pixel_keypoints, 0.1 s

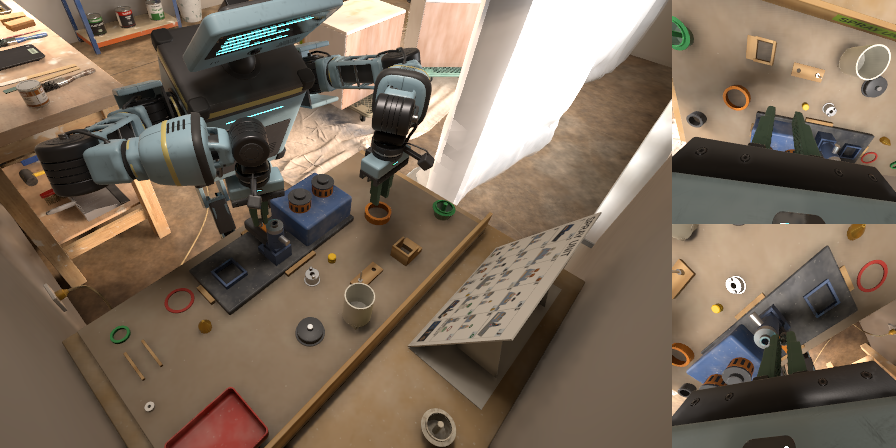R -172 -12 867, -5 68 73, -92 25 -29, 10. L 100 -65 876, -4 68 73, -69 52 -51, 25. Base. Camera 835, 5 -67 -74

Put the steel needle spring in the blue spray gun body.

R429422512438481510429485512 L550392500
